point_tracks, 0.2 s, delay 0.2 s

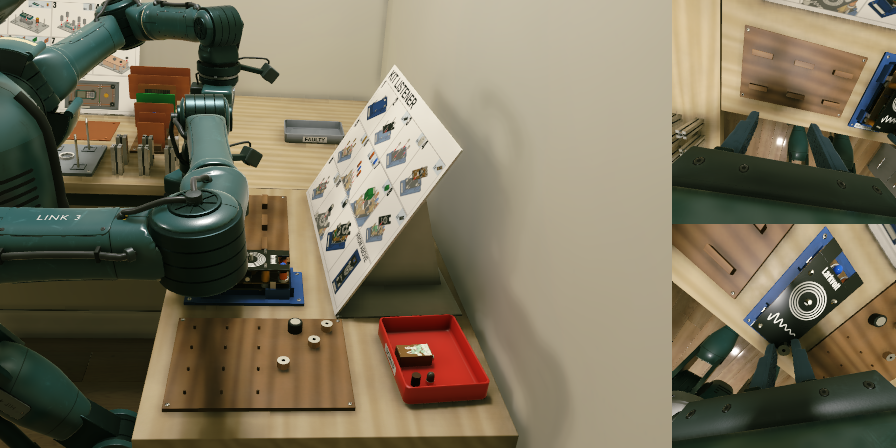R -186 46 1013, -7 89 46, 89 26 -38, 21. L -200 -126 1199, -7 89 46, 8 46 -88, 68. Base. Camera 584, 7 -89 -46
0: (204.8, 178.9, 0.958)
1: (194.6, 250.9, 1.021)
2: (218.0, 258.9, 1.005)
10: (217.8, 80.4, 1.144)
11: (216.4, 158.9, 1.160)
12: (219.9, 139.8, 1.238)
base: (0.000, 0.000, 0.000)

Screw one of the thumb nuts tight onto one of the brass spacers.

0: (204.9, 178.8, 0.958)
1: (201.6, 250.0, 1.024)
2: (211.1, 259.6, 1.002)
10: (217.8, 80.3, 1.144)
11: (216.5, 158.9, 1.160)
12: (220.0, 139.8, 1.238)
